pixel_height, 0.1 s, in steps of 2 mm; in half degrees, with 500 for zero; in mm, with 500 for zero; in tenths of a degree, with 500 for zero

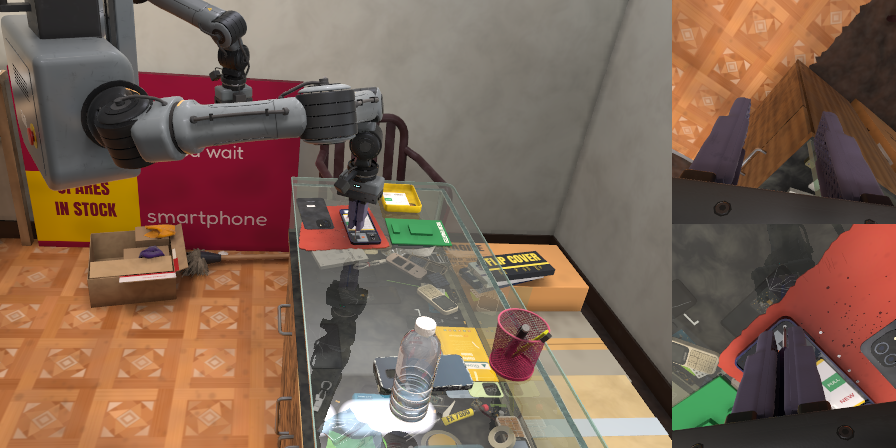R 113 703 1230, 1 100 0, -93 1 38, 9. L -235 662 1649, 0 100 -1, 83 0 56, 50. Base. Camera 1723, 5 50 87, 100 -9 0

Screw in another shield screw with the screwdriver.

R355223509500559501491 L232127531 B500500500
